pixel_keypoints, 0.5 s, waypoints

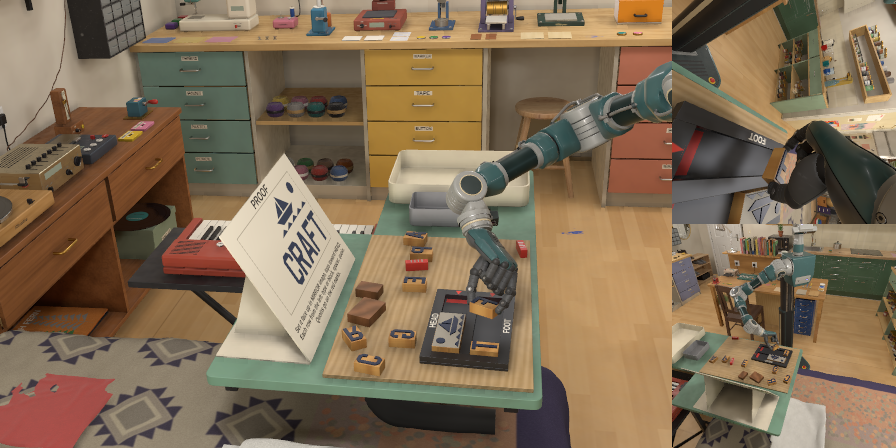R 288 151 1560, -30 95 -2, 75 22 -62, 29, tips 15 16 124, 15 76 125, 6 45 62, -10 43 56, -22 42 51. Base. Camera 1762, -6 -90 -43

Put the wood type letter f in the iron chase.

R654550483642643467660645481t501520496i502479496m500499501r500500500l500500500 B500500500
